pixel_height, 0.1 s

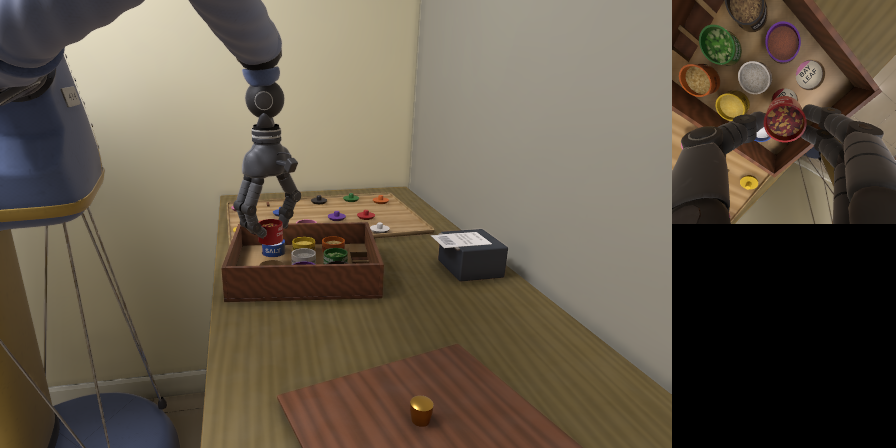R -141 354 981, 0 100 0, -73 0 -68, 45, tips 0 -34 176, 15 33 178, -15 33 178. Base. Camera 475, 0 34 94, 100 -1 0

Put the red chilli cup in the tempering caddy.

R270227110500500500485t500514496i500490498m500489497 B500500500
